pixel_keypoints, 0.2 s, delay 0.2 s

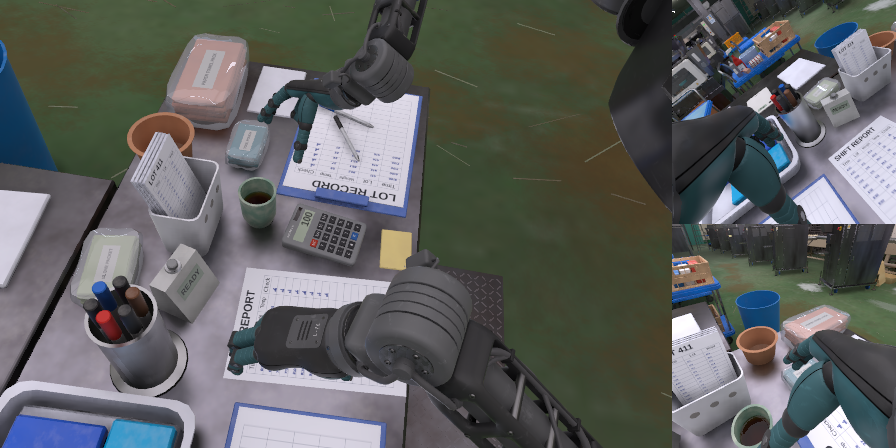R -94 -153 920, -50 74 45, -53 -67 52, 96, tips 15 -12 123, 23 106 124, 6 106 125, -10 40 66. L -46 154 602, -8 56 83, 97 24 -7, 96, tips 15 12 123, 21 -106 124, 4 -106 125, -13 -107 122. Base. Camera 846, 6 -59 -81

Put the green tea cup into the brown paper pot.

R481319567465430551427375537t500500500i499500500m499500500r500500500 L461634500 B500500500
